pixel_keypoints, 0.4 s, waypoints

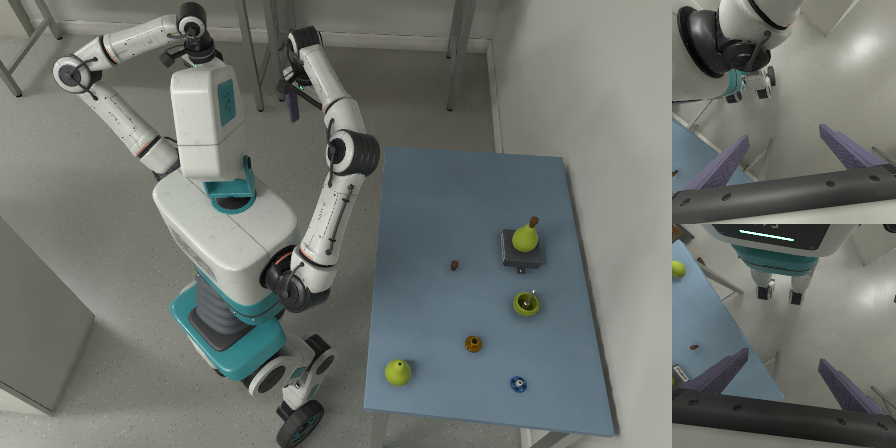R -60 -244 1313, 3 58 82, -70 -57 43, 128. L -313 -304 1345, 3 58 81, -70 -57 43, 128. Base. Camera 1294, -3 -58 -81

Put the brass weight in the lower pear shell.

R474304500 L371272500 B533497366
